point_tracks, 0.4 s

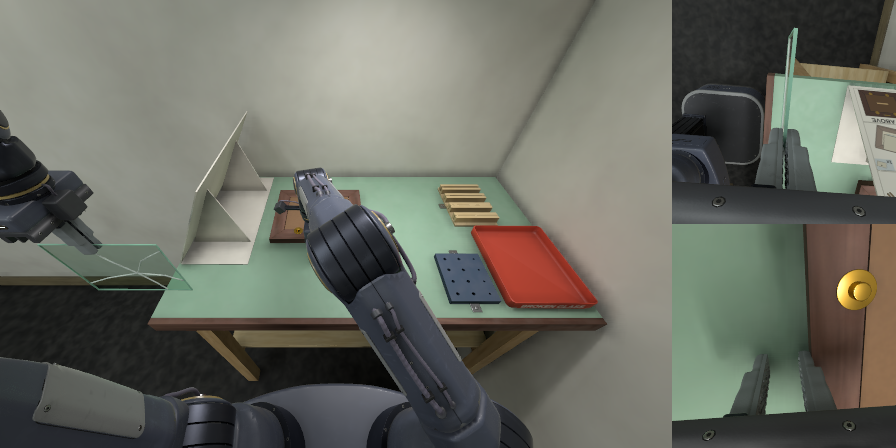R -58 62 735, 0 70 72, -1 -72 70, 25. L -434 38 435, 0 70 72, 0 -72 70, 2. Base. Head 0 46. Camera 1451, 0 -70 -72
0: (313.0, 214.8, 0.649)
1: (315.1, 250.0, 0.719)
2: (315.8, 238.1, 0.751)
10: (27.1, 190.8, 0.349)
11: (92.6, 239.8, 0.443)
12: (83.9, 249.5, 0.428)
base: (0.000, 0.000, 0.000)
head: (-0.001, 0.801)

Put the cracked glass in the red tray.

0: (314.3, 202.7, 0.682)
1: (316.1, 237.4, 0.753)
2: (316.7, 226.4, 0.785)
10: (26.9, 190.3, 0.349)
11: (92.1, 239.9, 0.442)
12: (84.2, 248.8, 0.428)
head: (0.002, 0.800)
